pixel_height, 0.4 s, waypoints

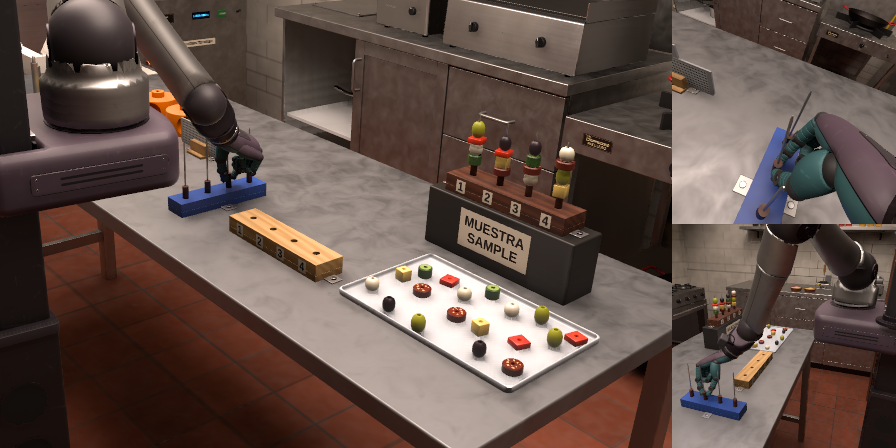R -184 603 1568, -24 93 28, 76 0 65, 0, tips 15 36 124, 16 57 125, 6 44 70, -10 40 62, -21 39 55. Base. Camera 657, 2 41 91, 100 -5 0

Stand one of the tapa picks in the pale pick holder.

R230157093t501509497i501491497m500500496r500500497l500501497 B500500500
